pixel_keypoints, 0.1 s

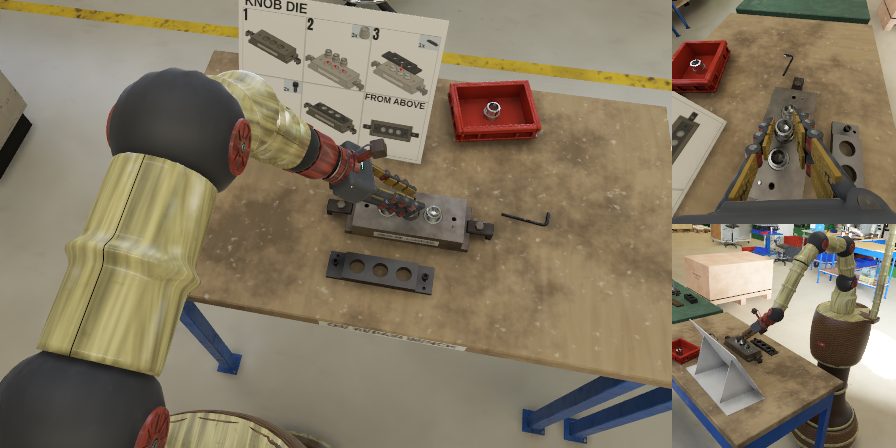R 137 -49 1014, 74 27 62, 8 88 -48, 29. Base. Camera 968, -2 -47 -88

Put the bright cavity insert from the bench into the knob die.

R527432504570455497571469511 B500500500
